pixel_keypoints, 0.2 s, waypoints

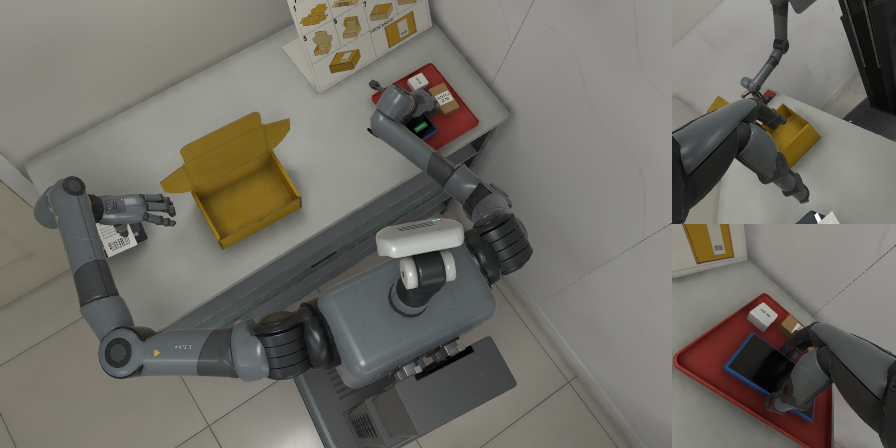R 217 -310 1758, -4 33 94, 81 -54 22, 68, tips 16 4 124, 27 88 125, 6 89 124, -16 88 121. L -435 3 1435, 17 27 95, -95 31 8, 96, tips 17 13 122, 29 -102 125, 6 -107 125, -18 -107 121. Base. Camera 1572, 4 -33 -94

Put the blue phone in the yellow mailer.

R583293479566337481586317479t502528498i499484499m500492499r501496500 L287478500290511500334490500t500500500i500496498m500499499r500500500 B500500500
